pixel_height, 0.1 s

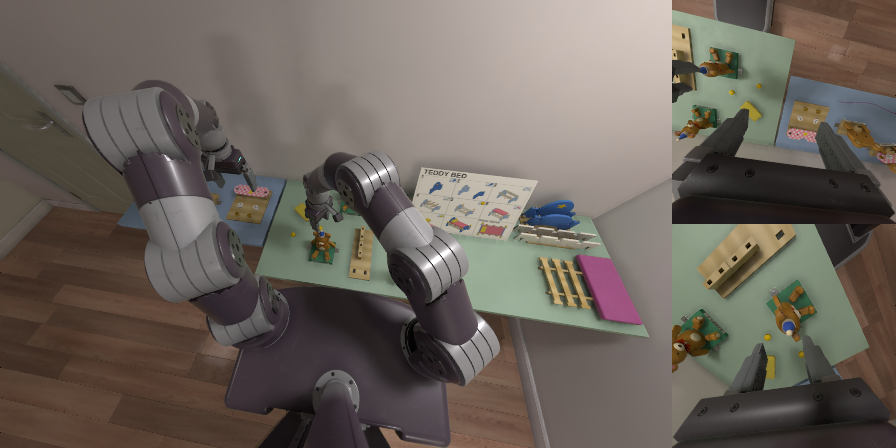R -56 708 426, -1 100 1, -56 0 -83, 50. L -303 533 456, 0 100 0, -99 0 14, 94. Base. Camera 916, 0 86 51, 100 0 0

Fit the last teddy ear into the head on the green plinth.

R333219210499534500500 L236183383500500500500 B500500500
